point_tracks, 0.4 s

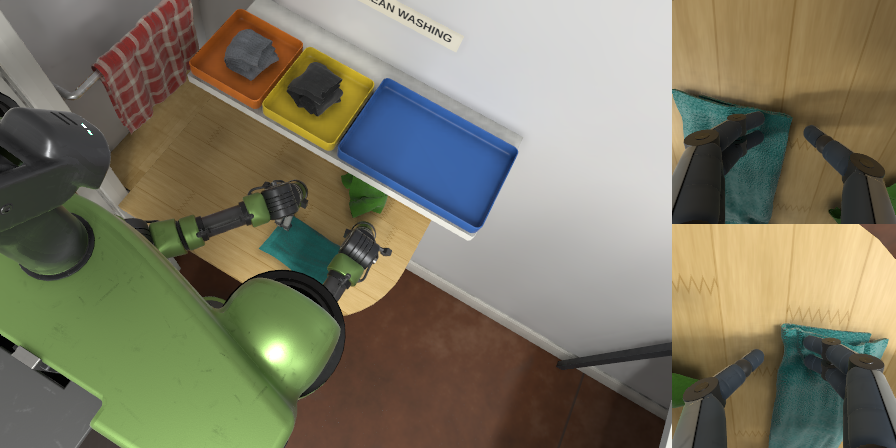R 51 83 1328, -12 38 92, -34 85 -39, 43, tips 0 -31 146, 12 29 147, -12 30 147. L -127 -27 1349, -13 37 92, 47 -80 38, 43, tips 0 31 146, 12 -29 147, -12 -29 147. Base. Camera 1284, 11 -36 -93
0: (360.5, 237.8, 1.218)
1: (357.0, 243.0, 1.341)
2: (349.6, 262.8, 1.316)
3: (0.000, -0.031, 0.146)
4: (0.012, 0.029, 0.147)
5: (-0.012, 0.030, 0.147)
10: (292.1, 195.7, 1.238)
11: (295.8, 205.0, 1.361)
12: (284.7, 222.4, 1.337)
13: (0.000, 0.031, 0.146)
14: (0.012, -0.029, 0.147)
15: (-0.012, -0.029, 0.147)
base: (0.000, 0.000, 0.000)

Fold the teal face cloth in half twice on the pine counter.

0: (362.4, 235.2, 1.222)
1: (359.5, 238.7, 1.346)
2: (351.3, 260.5, 1.320)
3: (0.000, -0.034, 0.146)
4: (0.012, 0.033, 0.147)
5: (-0.012, 0.033, 0.147)
10: (294.0, 193.1, 1.242)
11: (298.7, 201.1, 1.366)
12: (286.5, 220.4, 1.341)
13: (0.000, 0.034, 0.146)
14: (0.012, -0.033, 0.147)
15: (-0.012, -0.033, 0.147)
